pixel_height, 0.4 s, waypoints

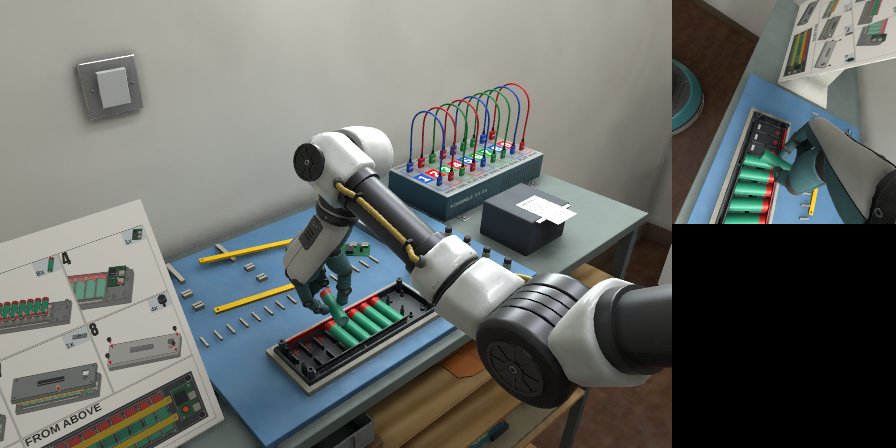R -13 510 635, 26 95 16, -89 30 -34, 5, tips 15 32 124, 16 59 125, 7 45 63, -10 43 56, -22 42 51. Base. Camera 595, -1 51 86, 100 1 0

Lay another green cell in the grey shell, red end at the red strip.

R327322066497466493495t501510497i501491497m500500500r500500500l500500500
